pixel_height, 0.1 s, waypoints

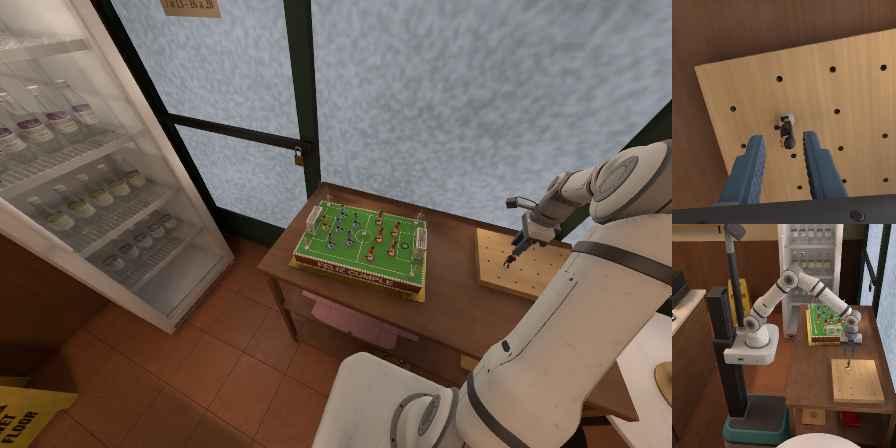R 565 556 430, 0 100 0, 44 0 90, 29. Base. Camera 679, 0 72 69, 100 0 0

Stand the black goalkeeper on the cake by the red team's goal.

R517250108501490500500 B500500500
